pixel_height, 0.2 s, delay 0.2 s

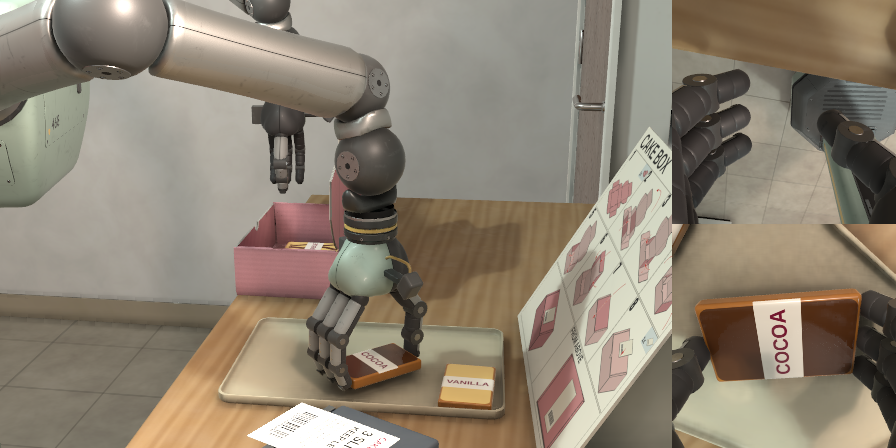R 34 475 989, 0 100 -1, -85 0 -53, 90, tips 0 -56 145, 23 52 147, 0 52 147, -23 52 146. L -98 426 1617, 0 100 1, -7 1 -100, 42, tips 0 31 145, 23 -29 147, 0 -29 146, -23 -28 146. Base. Camera 508, 0 30 95, 100 2 0

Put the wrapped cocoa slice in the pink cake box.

R327301084500517500485t500512500i500493500m500493500r500494500 L283177083500500500499t500500500i500500500m500500500r500500500 B500500500
